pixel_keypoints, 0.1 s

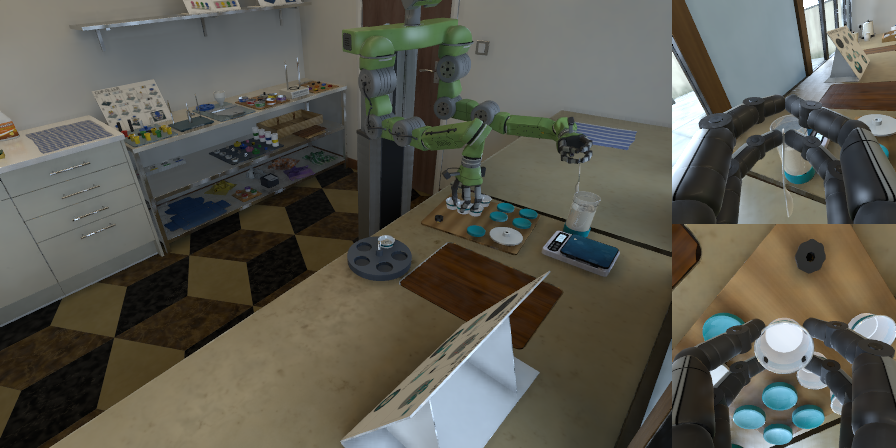R 437 -64 1332, 4 84 54, -17 -53 83, 31, tips 19 -23 146, 18 24 146, -18 24 146, -18 -23 146. L 808 -228 1298, -25 53 -81, -92 12 36, 0, tips 18 7 146, 18 -6 146, -18 -7 146, -18 8 147. Base. Camera 759, -5 -84 -54

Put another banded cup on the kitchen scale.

R633424492631476497627468488t500506498i500491498m500491498r500509498 L732377500t500499499i500503499m500504498r500496498
